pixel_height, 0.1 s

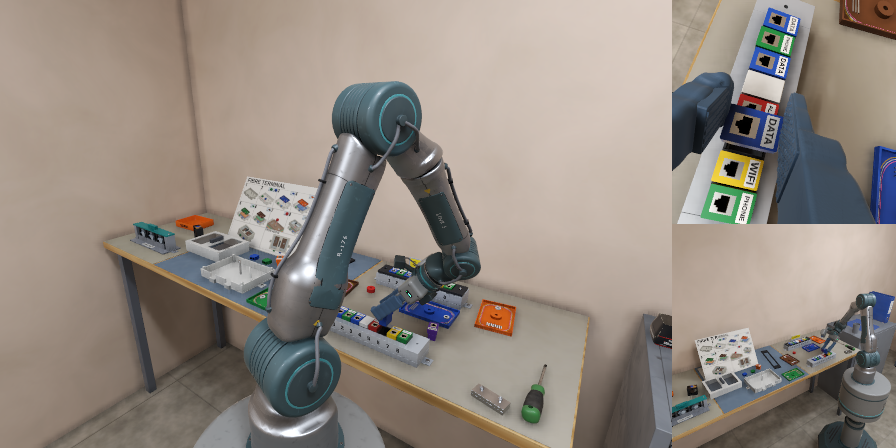R 124 496 822, -56 72 41, 58 -2 82, 36. Base. Camera 597, 0 32 95, 100 0 0

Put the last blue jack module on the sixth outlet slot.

R384307094499502501490
